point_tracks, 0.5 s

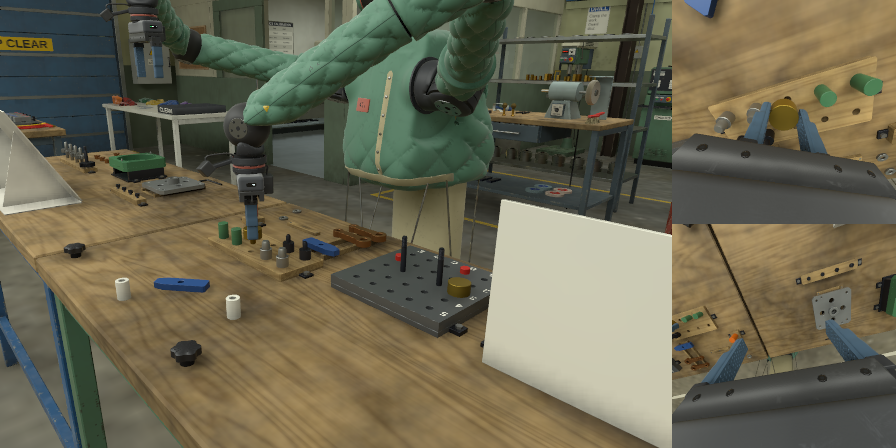R -476 -387 1246, -1 95 31, -64 -24 73, 110. L -171 12 990, -1 95 31, -22 -30 93, 37. Base. Camera 382, 1 -95 -31
0: (143.6, 21.2, 1.209)
1: (158.5, 72.2, 1.199)
2: (139.9, 71.4, 1.293)
10: (248.4, 170.7, 0.953)
11: (250.1, 224.5, 1.016)
12: (251.8, 233.3, 0.964)
base: (0.000, 0.000, 0.000)

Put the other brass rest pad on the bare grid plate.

0: (144.2, 20.8, 1.209)
1: (159.2, 71.8, 1.198)
2: (140.5, 71.0, 1.293)
10: (292.8, 154.3, 0.893)
11: (292.1, 213.3, 0.952)
12: (295.6, 220.4, 0.908)
base: (0.000, 0.000, -0.001)
